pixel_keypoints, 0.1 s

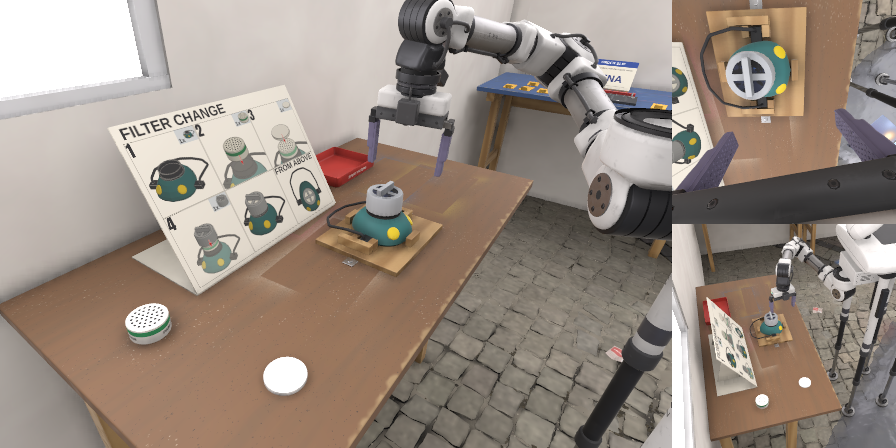R 121 -111 706, -5 85 52, 91 25 -32, 110. Base. Camera 1280, 2 -86 -51

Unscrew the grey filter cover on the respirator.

R562307575525393578586418556 B500500500
